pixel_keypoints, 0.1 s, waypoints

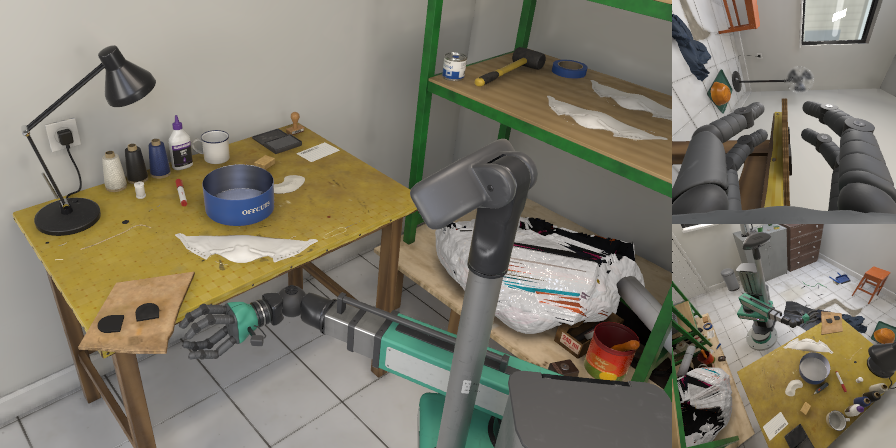R -313 248 1343, -86 28 -44, 2 -83 -56, 42, tips 18 -29 147, 18 29 147, -18 29 146, -18 -29 147. Camera 972, 2 -83 -56

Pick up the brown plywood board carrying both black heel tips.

R406641499356683498353656501t500500499i500501500m500499500r500501500
